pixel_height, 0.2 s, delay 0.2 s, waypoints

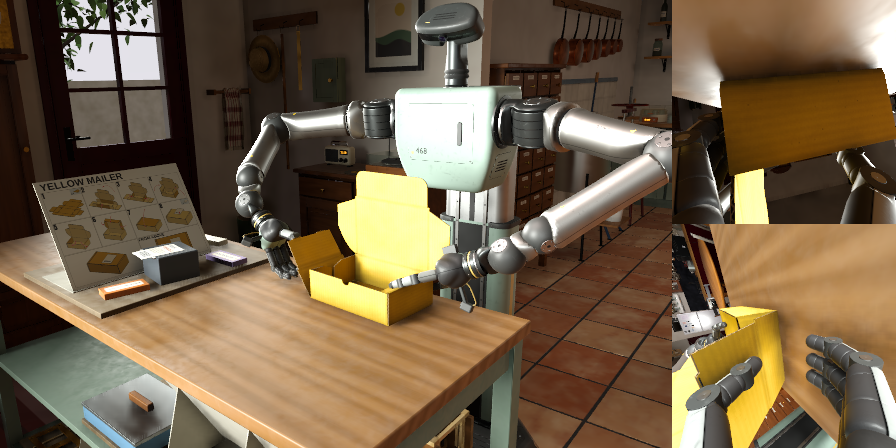R -112 454 1358, 59 57 -58, -39 82 41, 50, tips 0 -34 145, 23 33 146, 0 33 146, -23 33 146. L 158 447 1184, -78 40 48, -59 -22 -78, 107, tips 0 63 144, 23 -63 146, 0 -61 147, -23 -59 147. Base. Camera 510, -1 25 97, 100 3 0

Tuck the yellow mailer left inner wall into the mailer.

R305262065483500482501t500500500i500500500m500500500r500500500 L410286052504499496486t500494501i500506501m500504501r500500500 B500500500
